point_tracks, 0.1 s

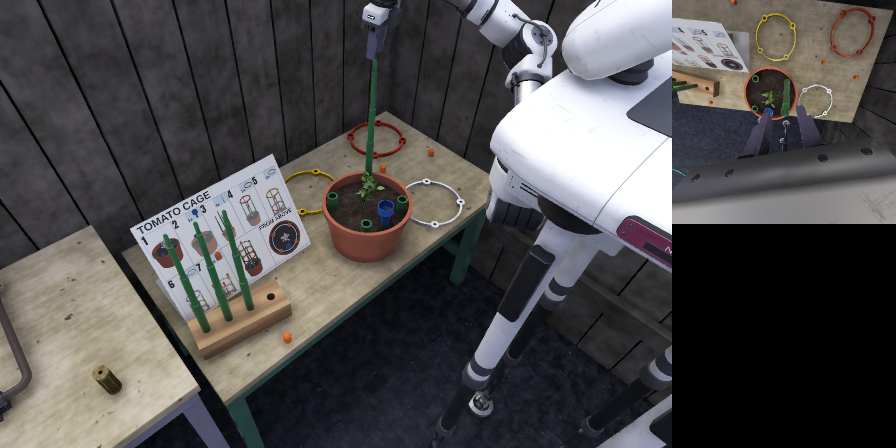R 98 -438 1136, -9 62 78, 50 -65 58, 34. Base. Camera 1153, 0 -67 -74
0: (382.0, 1.2, 1.043)
1: (368.9, 53.7, 1.120)
2: (378.5, 44.6, 1.152)
base: (0.000, 0.000, 0.000)

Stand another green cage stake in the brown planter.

0: (374.3, -0.4, 1.017)
1: (362.0, 53.7, 1.094)
2: (371.7, 44.2, 1.126)
